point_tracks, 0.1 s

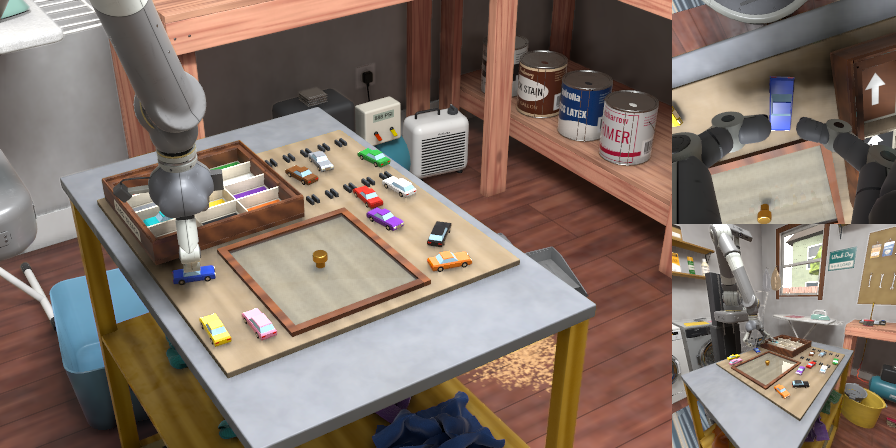R -237 48 1565, 2 81 59, -19 -57 80, 22, tips 0 -24 158, 30 124 158, 0 22 161, -30 123 159. Base. Camera 914, -4 -85 -52
0: (181.2, 191.7, 1.495)
1: (190.5, 260.5, 1.548)
2: (188.7, 245.0, 1.582)
3: (0.000, -0.024, 0.158)
4: (0.030, 0.124, 0.158)
5: (0.000, 0.022, 0.161)
6: (-0.030, 0.123, 0.159)
base: (0.000, 0.000, 0.000)

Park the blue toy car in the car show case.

0: (181.6, 196.6, 1.500)
1: (191.2, 265.2, 1.553)
2: (189.4, 249.7, 1.587)
3: (0.000, -0.024, 0.159)
4: (0.030, 0.125, 0.157)
6: (-0.030, 0.125, 0.157)
base: (0.000, 0.000, -0.001)
